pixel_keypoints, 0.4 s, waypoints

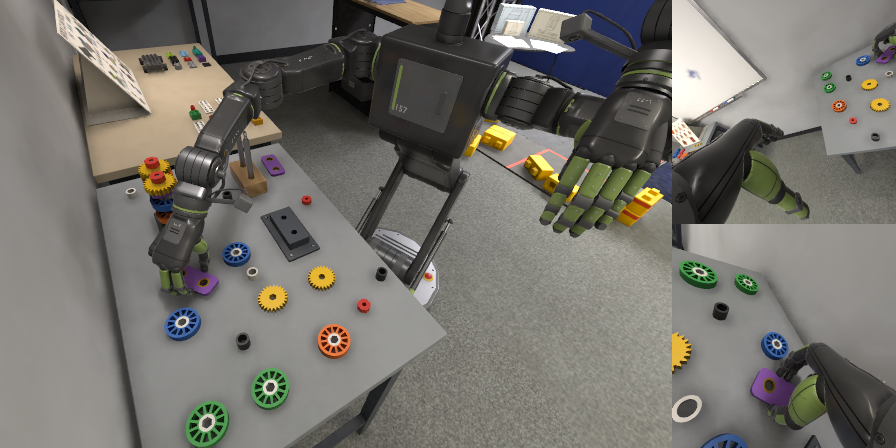R -282 110 623, -7 70 71, -38 64 -67, 39, tips 15 14 124, 24 68 126, 7 69 126, -10 41 57, -21 39 53. L 306 -39 431, -7 69 72, 57 -56 60, 96, tips 15 12 123, 21 -106 124, 4 -106 125, -13 -107 122, -28 -104 102. Base. Camera 565, 7 -70 -71

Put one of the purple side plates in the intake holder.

R406442552423502532405518559t500513498i499494499m500493498r500500500l501500500 L784331501
